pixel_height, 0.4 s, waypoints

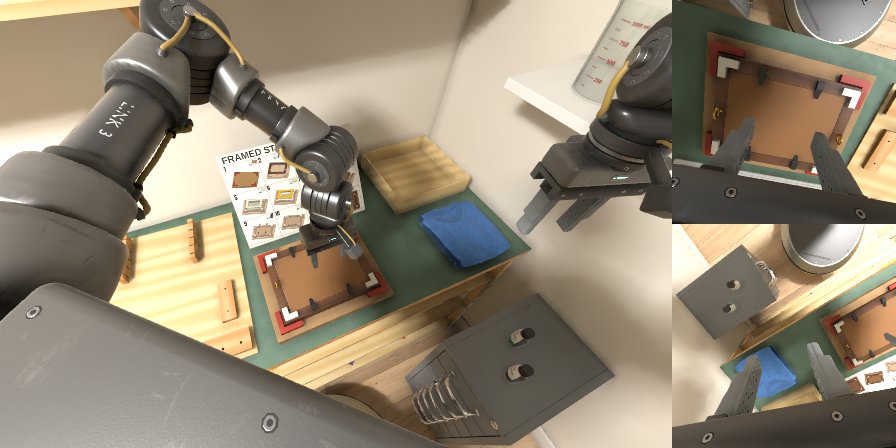R 296 308 243, 0 100 0, -100 0 -8, 50. L -17 566 343, -1 100 0, -91 -1 -41, 60. Base. Head 20 52. Camera 769, 0 79 62, 100 0 0

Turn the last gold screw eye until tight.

done
